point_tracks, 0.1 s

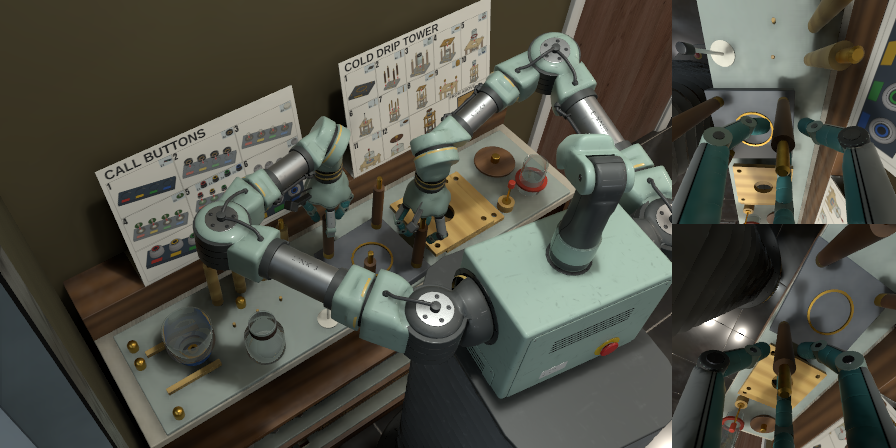R 180 12 1482, 0 61 79, -59 -64 49, 36, tips 0 -26 146, 22 13 146, -23 13 147. L -17 -8 1501, 0 61 79, -93 -30 23, 37, tips 0 27 146, 23 -13 146, -23 -13 147. Base. Camera 1345, 0 -61 -79
0: (426.9, 191.6, 1.387)
1: (429.8, 237.3, 1.468)
2: (412.2, 220.0, 1.496)
3: (0.000, -0.026, 0.146)
4: (0.022, 0.013, 0.146)
5: (-0.023, 0.013, 0.147)
10: (326.4, 182.1, 1.406)
11: (314.7, 215.2, 1.508)
12: (339.5, 223.2, 1.495)
13: (0.000, 0.027, 0.146)
14: (0.023, -0.013, 0.146)
15: (-0.023, -0.013, 0.147)
base: (0.000, 0.000, 0.000)

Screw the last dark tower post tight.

0: (426.7, 191.0, 1.387)
1: (433.4, 233.0, 1.474)
2: (408.2, 223.4, 1.490)
4: (0.023, 0.013, 0.147)
5: (-0.022, 0.013, 0.146)
10: (326.3, 182.2, 1.406)
11: (314.0, 222.2, 1.496)
12: (339.8, 216.5, 1.506)
14: (0.022, -0.013, 0.146)
15: (-0.023, -0.013, 0.146)
